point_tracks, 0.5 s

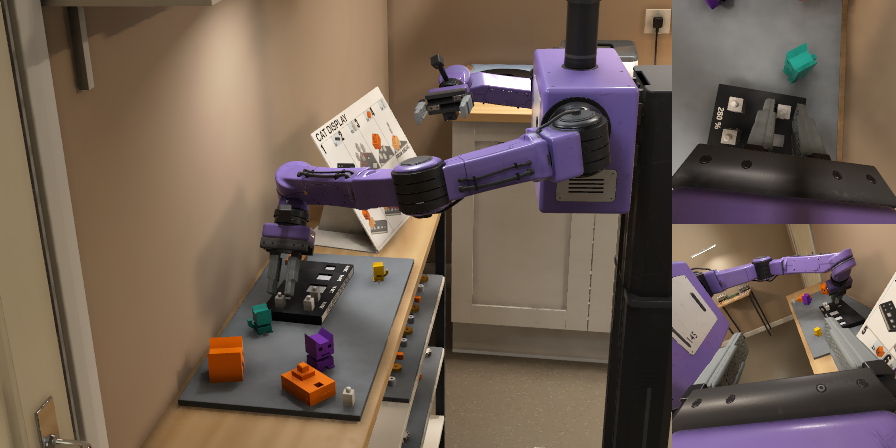R 235 -248 2198, -28 44 -85, -93 10 35, 94. L -106 124 1880, -13 97 -21, -96 -7 28, 24. Base. Camera 893, -4 -92 -38
0: (449.1, 95.3, 2.301)
1: (464.4, 109.4, 2.178)
2: (415.3, 116.2, 2.218)
10: (288.8, 227.1, 1.905)
11: (269.1, 286.6, 1.886)
12: (290.7, 288.7, 1.874)
base: (0.000, 0.000, 0.000)

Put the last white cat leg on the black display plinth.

0: (449.2, 95.2, 2.301)
1: (464.5, 109.3, 2.178)
2: (415.4, 116.2, 2.218)
10: (307.4, 212.0, 1.830)
11: (286.7, 274.0, 1.812)
12: (311.4, 276.0, 1.799)
